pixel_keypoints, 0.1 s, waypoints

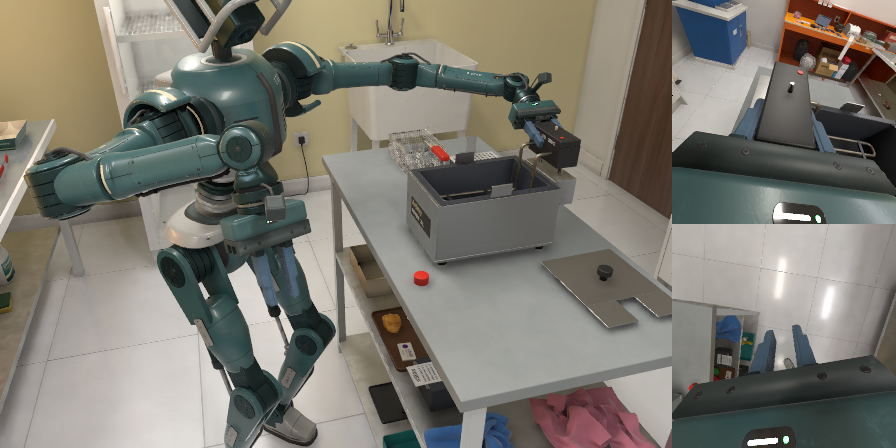R -77 95 822, 20 96 22, -81 28 -51, 24. L 514 -201 1405, 22 75 -63, -97 13 -18, 52. Base. Camera 779, -3 -87 -50

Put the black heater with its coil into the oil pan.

R426478499 L691330501701379502724374501 B500500500
